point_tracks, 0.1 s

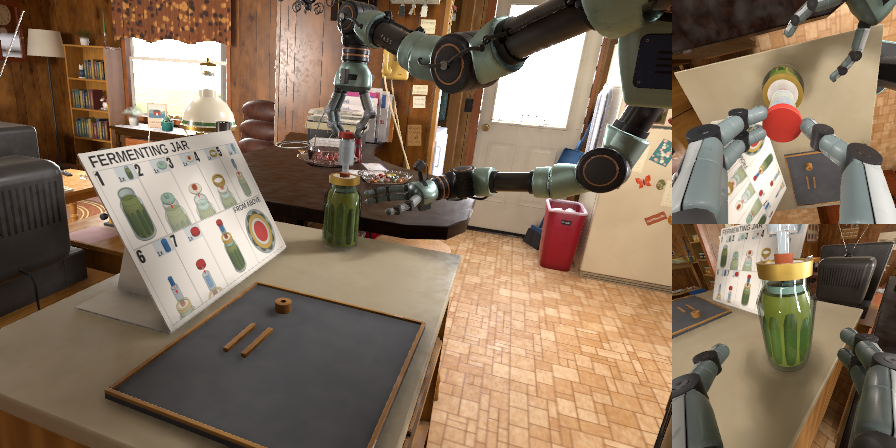R 110 -50 1136, -94 25 -22, -30 -31 90, 115, tips 0 -67 145, 12 65 147, -12 65 147. L 29 -215 1054, -8 95 29, 81 23 -53, 34, tips 0 25 145, 12 -25 147, -12 -26 147. Base. Camera 399, 6 -95 -31
0: (423.0, 191.2, 1.162)
1: (390.5, 210.5, 1.074)
2: (369.4, 195.7, 1.197)
3: (0.000, -0.067, 0.145)
4: (0.012, 0.065, 0.147)
5: (-0.012, 0.065, 0.147)
10: (352.5, 74.6, 1.020)
11: (357.5, 130.8, 1.040)
12: (338.1, 127.9, 1.069)
13: (0.000, 0.025, 0.145)
14: (0.012, -0.025, 0.147)
15: (-0.012, -0.026, 0.147)
base: (0.000, 0.000, 0.000)

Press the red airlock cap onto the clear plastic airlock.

0: (423.0, 191.1, 1.162)
1: (390.5, 210.5, 1.074)
2: (369.4, 195.7, 1.197)
3: (0.000, -0.068, 0.145)
4: (0.012, 0.066, 0.147)
5: (-0.012, 0.066, 0.147)
10: (353.3, 78.5, 1.025)
11: (355.4, 133.9, 1.049)
12: (341.3, 131.7, 1.070)
13: (0.000, 0.009, 0.140)
14: (0.012, -0.012, 0.143)
15: (-0.012, -0.012, 0.143)
